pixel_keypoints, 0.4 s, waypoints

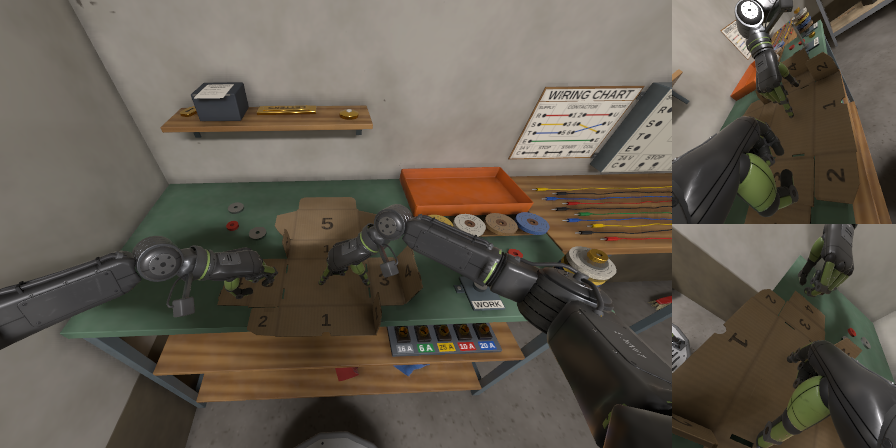R 20 148 659, 3 72 69, -100 1 3, 72, tips 15 -12 123, 15 105 124, 6 44 75, -10 40 66, -21 39 60. L -179 151 597, 13 66 74, -87 43 -23, 11, tips 17 -28 106, 18 -65 108, 6 -44 74, -10 -41 66, -22 -39 60. Base. Camera 594, 0 -72 -69

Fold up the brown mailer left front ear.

R506558490523601491490601491t500501500i500501500m500500500r500500500l501500500 L391596539407637533419626533t500500500i500500500m500500500r500500500l500500500 B500500500
